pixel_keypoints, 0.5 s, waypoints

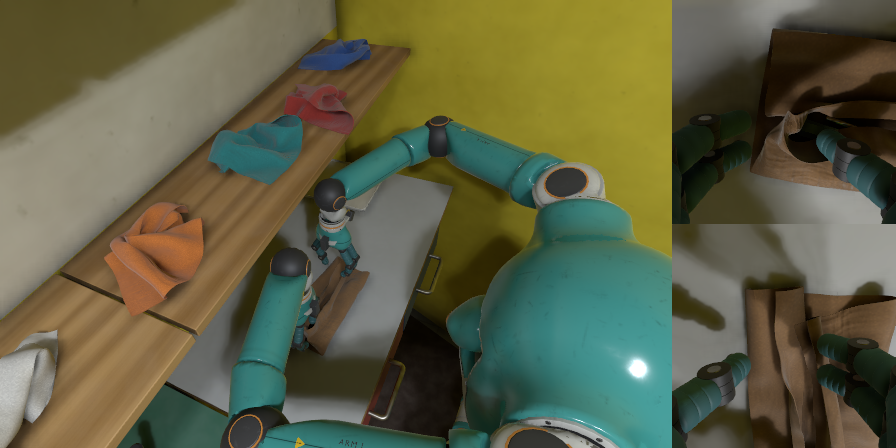R -1 103 1020, 5 70 71, 86 34 -39, 44, tips 0 -31 146, 12 30 147, -12 30 147. L -67 238 898, 7 68 73, 39 -69 61, 43, tips 0 31 145, 12 -30 146, -12 -30 147. Base. Camera 1659, -7 -70 -71

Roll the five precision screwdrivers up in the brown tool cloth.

R499502485490538495507564483t500500500i500500500m500500500 L462608492473636491462668495t500500500i500500500m500500500 B500500500
